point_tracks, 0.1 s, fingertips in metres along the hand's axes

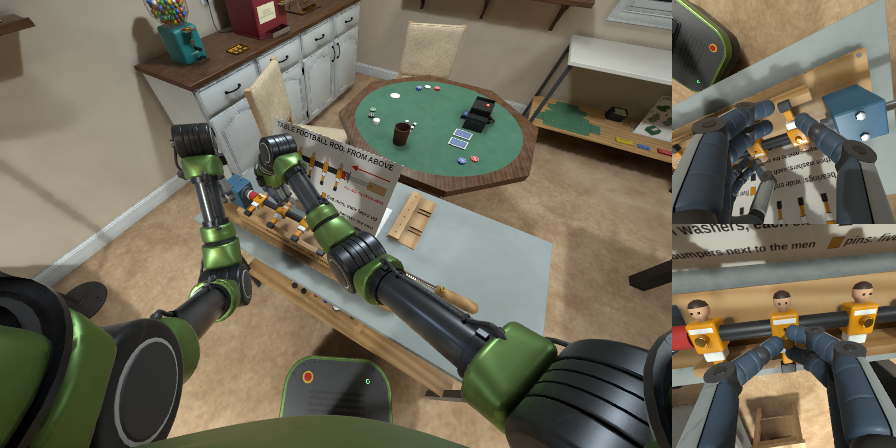R -191 -80 813, 7 60 80, 86 38 -36, 1, tips 0 -9 145, 12 10 146, -12 8 146. L -342 -93 752, 3 62 78, -49 -67 56, 21, tips 0 20 146, 12 -18 146, -12 -18 147. Base. Camera 1543, 0 -57 -82
0: (268.0, 172.0, 0.717)
1: (275.9, 198.3, 0.816)
2: (280.7, 200.4, 0.809)
3 thumb: (0.000, -0.009, 0.145)
4 index: (0.012, 0.010, 0.146)
5 middle: (-0.012, 0.008, 0.146)
10: (208.6, 161.4, 0.658)
11: (224.1, 189.2, 0.763)
12: (227.2, 197.0, 0.741)
13 thumb: (0.000, 0.020, 0.146)
14 index: (0.012, -0.018, 0.146)
15 middle: (-0.012, -0.018, 0.147)
base: (0.000, 0.000, 0.000)

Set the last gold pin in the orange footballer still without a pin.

0: (268.6, 173.7, 0.723)
1: (276.4, 199.6, 0.822)
2: (281.0, 201.6, 0.815)
3 thumb: (0.000, -0.001, 0.142)
4 index: (0.012, 0.002, 0.142)
5 middle: (-0.012, 0.003, 0.144)
10: (208.6, 161.4, 0.659)
11: (224.2, 189.3, 0.763)
12: (227.2, 197.0, 0.741)
13 thumb: (0.000, 0.019, 0.146)
